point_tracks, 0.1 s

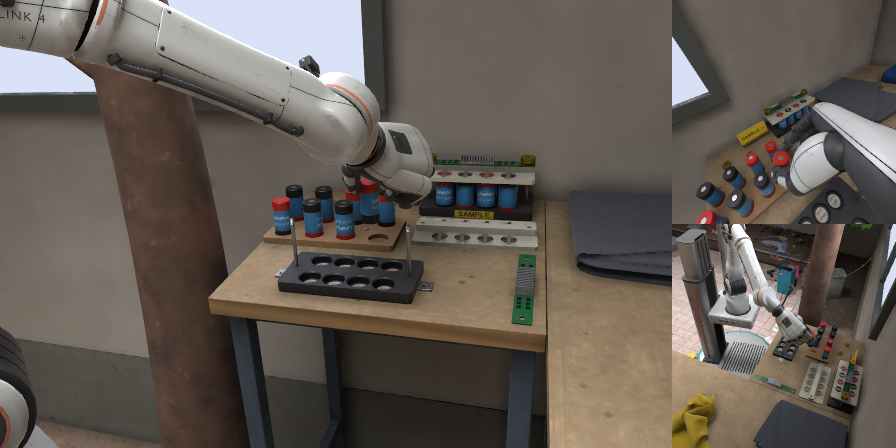R 55 -65 953, -23 39 89, 92 -20 33, 12, tips 21 42 176, 22 89 178, 9 61 94, -14 58 83, -30 58 75. Base. Camera 438, -7 -92 -39
0: (393.5, 144.7, 0.846)
1: (360.5, 184.0, 0.948)
2: (378.3, 180.6, 0.958)
3: (0.021, 0.042, 0.176)
4: (0.022, 0.089, 0.178)
5: (0.009, 0.061, 0.094)
6: (-0.014, 0.058, 0.083)
7: (-0.030, 0.058, 0.075)
base: (0.000, 0.000, 0.000)

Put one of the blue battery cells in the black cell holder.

0: (378.4, 147.3, 0.813)
1: (350.2, 186.9, 0.917)
2: (362.0, 184.6, 0.923)
3: (0.023, 0.060, 0.171)
4: (0.024, 0.071, 0.173)
5: (0.009, 0.061, 0.091)
6: (-0.015, 0.059, 0.080)
7: (-0.030, 0.058, 0.073)
